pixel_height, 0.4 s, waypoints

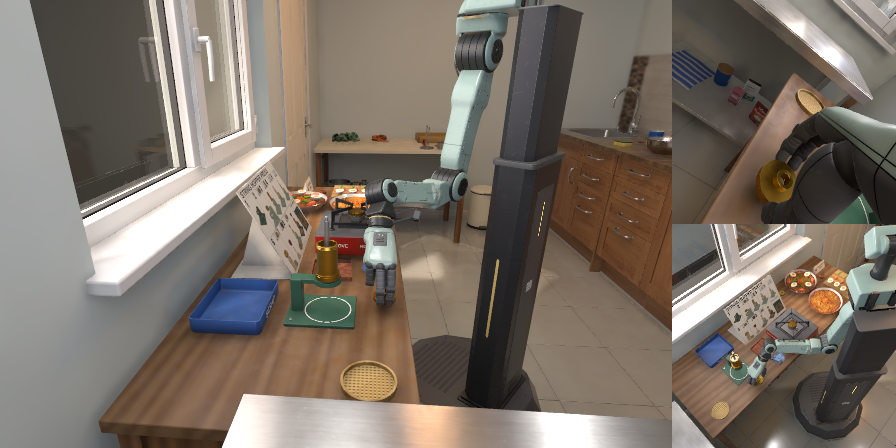R 121 521 896, 0 100 -1, -13 -1 -99, 52, tips 19 21 148, 31 91 150, 8 92 150, -13 50 69. Base. Camera 561, 0 35 94, 100 1 0

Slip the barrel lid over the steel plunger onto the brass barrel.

R384260129500500500485t501513498i499495499m500495499r500502499
